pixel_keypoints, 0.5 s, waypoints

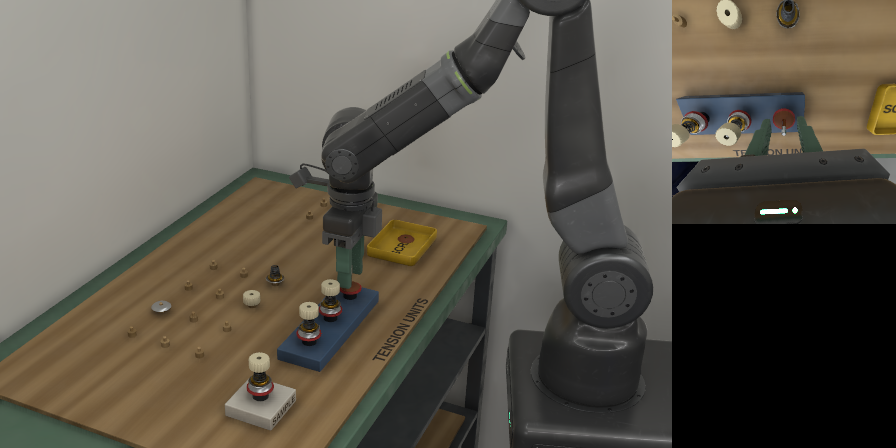R 22 76 1407, 0 89 45, 38 -42 82, 37. Camera 780, 0 -89 -46

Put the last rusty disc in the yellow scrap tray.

R514478504508591508518573499
